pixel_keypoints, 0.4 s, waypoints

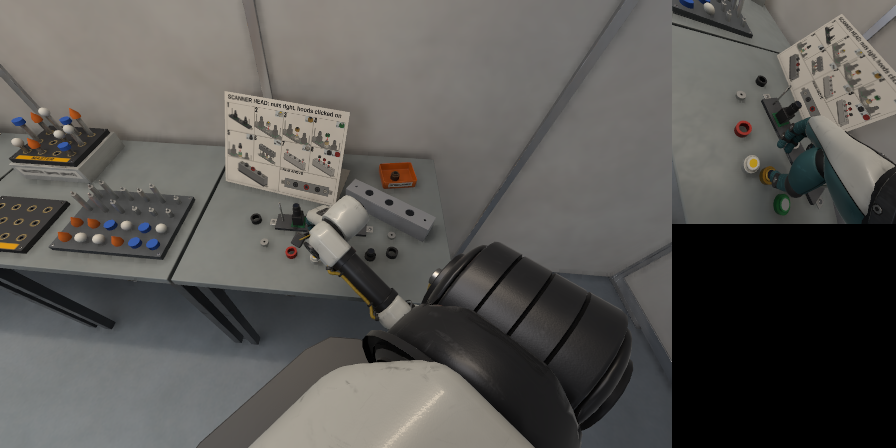R -43 40 760, 1 60 80, -51 -68 52, 35, tips 15 22 124, 24 72 125, 7 72 126, -10 40 66, -21 39 60. Base. Head -41 53. Camera 1539, 0 -60 -80

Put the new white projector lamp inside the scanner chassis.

R476498519483546521475529513t500501500m500500500l500500500 B500500500
